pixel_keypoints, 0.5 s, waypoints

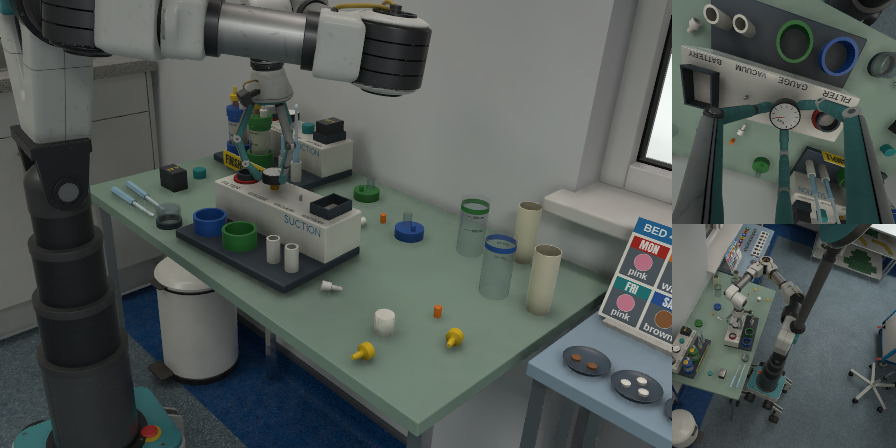R -116 -95 1256, 2 89 45, -56 -36 74, 42, tips 0 -26 199, 25 14 199, -23 14 199. Base. Camera 1394, 3 -90 -44

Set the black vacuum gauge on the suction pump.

R435333501448432499430416502t500497500i502502500m498502501 B500501500
